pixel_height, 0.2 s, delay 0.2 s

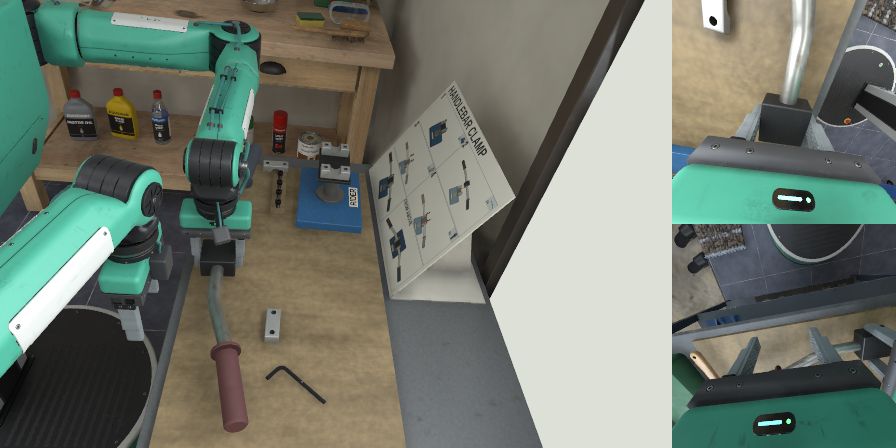R -200 566 434, 0 100 0, -4 0 100, 73. L -129 639 611, 0 100 1, -100 0 -9, 60. Base. Camera 699, 8 65 75, 99 -13 0

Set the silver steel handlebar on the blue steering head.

R141307134 L238220118499501500490 B500500500
